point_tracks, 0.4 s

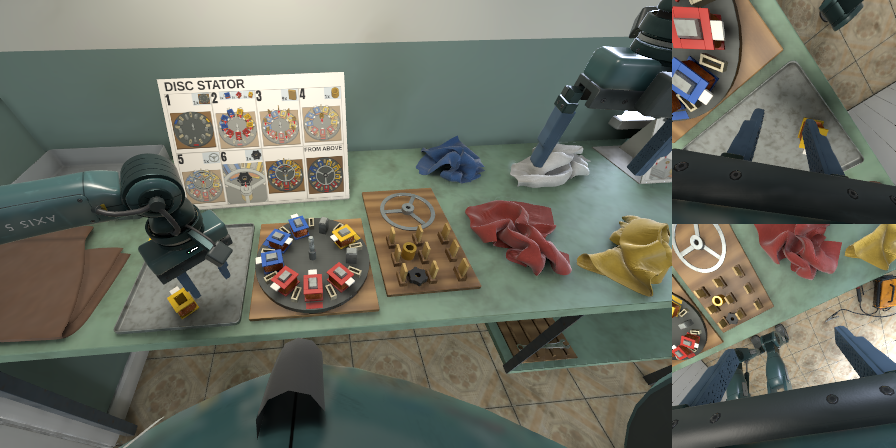R 325 -82 372, -1 69 72, 99 11 -9, 110. L -219 98 502, 1 69 72, -72 51 -47, 45. Base. Camera 508, 0 -69 -72
0: (666.6, 54.6, 0.285)
1: (535.4, 154.4, 0.378)
2: (644.3, 163.1, 0.366)
10: (180.9, 233.3, 0.415)
11: (190.3, 291.1, 0.487)
12: (225.3, 268.5, 0.517)
base: (0.000, 0.000, 0.000)

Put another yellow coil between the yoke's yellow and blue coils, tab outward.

0: (666.9, 54.1, 0.285)
1: (535.5, 154.2, 0.378)
2: (644.6, 162.7, 0.366)
10: (139.9, 244.3, 0.419)
11: (154.9, 300.0, 0.491)
12: (191.8, 277.2, 0.522)
